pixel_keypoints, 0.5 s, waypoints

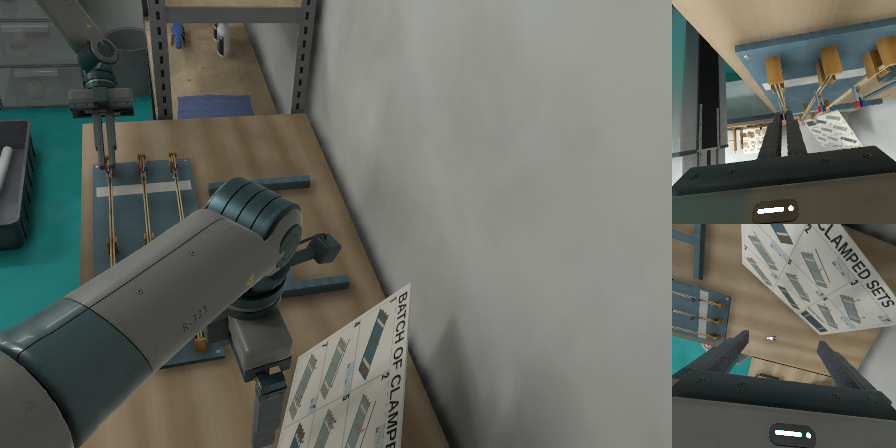R -108 187 678, -14 71 69, 41 67 -62, 128. L -494 -132 1254, 17 96 -23, 95 -10 29, 9. Base. Camera 917, 14 -71 -69

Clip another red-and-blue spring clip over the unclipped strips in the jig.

R410646500 L269334503278408502267410504 B500500500
